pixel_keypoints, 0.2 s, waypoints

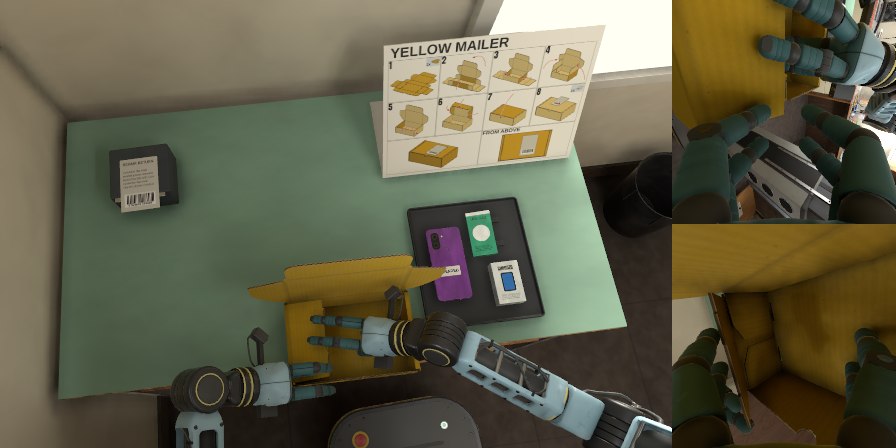R 8 211 1024, -74 12 67, 66 31 68, 112, tips 19 -66 131, 19 72 129, -19 71 130, -19 -66 131. L -31 271 944, 77 12 62, 62 -31 -72, 27, tips 19 23 131, 19 -20 130, -19 -23 131, -19 23 131. Base. Camera 1104, 1 -32 -95

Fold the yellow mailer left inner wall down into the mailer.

R556671513480659510525679510t500501499i500513493m500517488r500500500 L423739500492729497472734504t500500500i500491502m500500500r500500500 B500500500
